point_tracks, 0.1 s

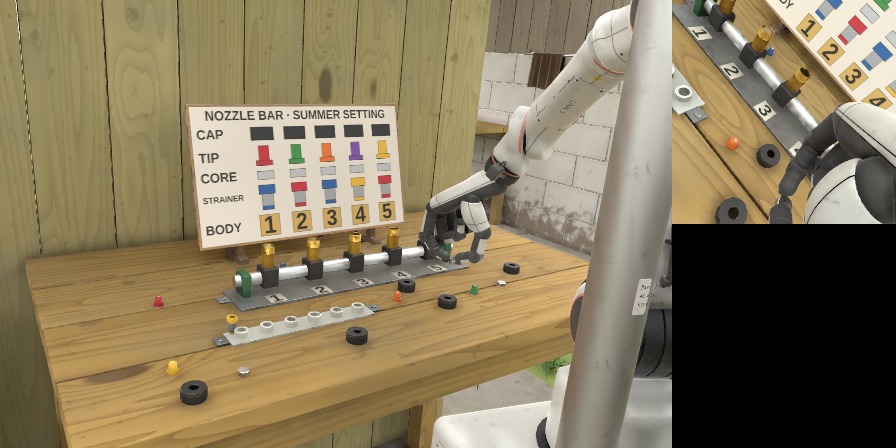R 228 76 1138, 1 97 24, -77 -15 62, 2, tips 25 49 155, 26 81 157, 9 62 90, -14 59 80, -31 59 73. Base. Camera 467, 5 -96 -29
0: (453.9, 202.0, 1.109)
1: (456.7, 263.0, 1.132)
2: (446.6, 260.8, 1.145)
3: (0.025, 0.049, 0.155)
4: (0.026, 0.081, 0.157)
5: (0.009, 0.062, 0.090)
6: (-0.014, 0.059, 0.080)
7: (-0.031, 0.059, 0.073)
base: (0.000, 0.000, 0.000)

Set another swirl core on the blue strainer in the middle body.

0: (431.6, 186.2, 1.123)
1: (433.6, 246.7, 1.147)
2: (424.9, 244.8, 1.159)
3: (0.025, 0.053, 0.153)
4: (0.027, 0.077, 0.155)
5: (0.009, 0.064, 0.089)
6: (-0.014, 0.060, 0.080)
7: (-0.031, 0.060, 0.073)
